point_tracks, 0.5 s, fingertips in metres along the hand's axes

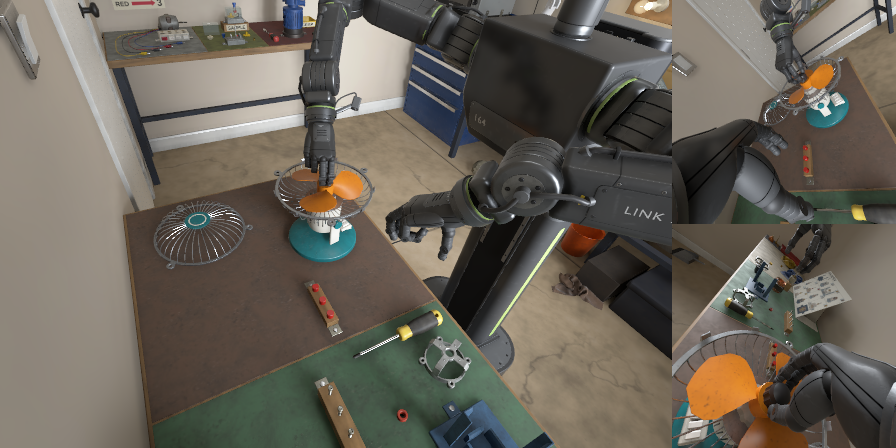R -24 -103 786, -6 72 69, 5 69 -72, 19, tips 11 23 104, 21 55 105, 5 54 104, -8 34 48, -18 34 44. L 129 29 557, -6 73 68, 83 41 -37, 66, tips 13 0 105, 20 -78 106, 5 -78 105, -8 -34 56, -18 -33 50. Base. Camera 651, 6 -73 -68
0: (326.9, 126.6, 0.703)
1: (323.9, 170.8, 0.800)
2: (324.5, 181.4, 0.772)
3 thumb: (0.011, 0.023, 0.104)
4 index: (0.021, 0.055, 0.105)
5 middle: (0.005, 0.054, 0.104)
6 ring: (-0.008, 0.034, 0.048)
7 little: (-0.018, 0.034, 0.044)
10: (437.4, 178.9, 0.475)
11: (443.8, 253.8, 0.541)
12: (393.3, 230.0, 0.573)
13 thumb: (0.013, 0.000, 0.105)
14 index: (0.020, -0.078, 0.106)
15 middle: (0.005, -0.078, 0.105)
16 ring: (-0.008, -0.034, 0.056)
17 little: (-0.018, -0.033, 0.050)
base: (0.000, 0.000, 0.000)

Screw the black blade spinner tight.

0: (327.2, 126.6, 0.704)
1: (329.6, 174.8, 0.791)
2: (320.3, 178.0, 0.781)
3 thumb: (0.017, 0.035, 0.100)
4 index: (0.018, 0.047, 0.103)
5 middle: (0.005, 0.049, 0.102)
6 ring: (-0.009, 0.035, 0.047)
7 little: (-0.018, 0.035, 0.043)
10: (437.0, 178.9, 0.475)
11: (443.6, 253.8, 0.541)
12: (393.0, 230.0, 0.573)
13 thumb: (0.013, -0.001, 0.105)
